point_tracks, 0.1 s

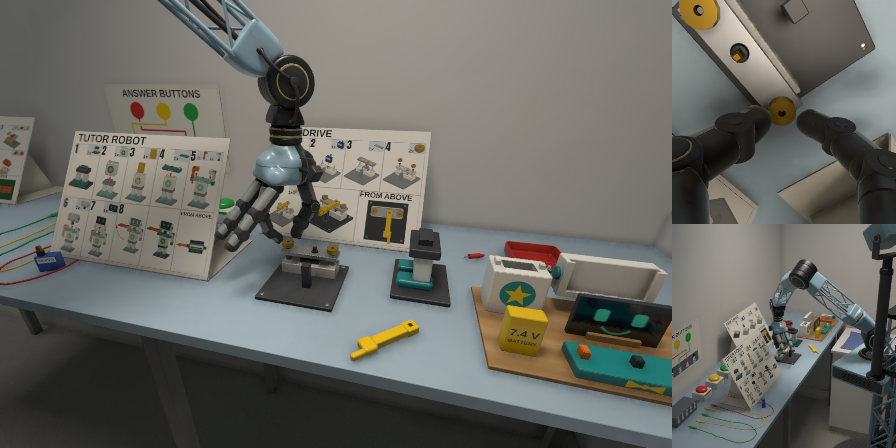R -100 14 637, -5 93 37, -79 19 -58, 19, tips 0 -22 176, 30 125 157, 0 20 178, -30 123 159. Base. Camera 369, 0 -91 -41
0: (285.5, 172.1, 0.592)
1: (294.3, 227.9, 0.648)
2: (277.7, 231.8, 0.626)
3: (0.000, -0.022, 0.176)
4: (0.030, 0.125, 0.157)
5: (0.000, 0.020, 0.178)
6: (-0.030, 0.123, 0.159)
base: (0.000, 0.000, 0.000)

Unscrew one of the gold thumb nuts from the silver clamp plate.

0: (286.3, 178.8, 0.597)
1: (294.0, 233.6, 0.653)
2: (279.6, 237.4, 0.633)
3: (0.000, -0.021, 0.175)
5: (0.000, 0.016, 0.177)
6: (-0.030, 0.125, 0.157)
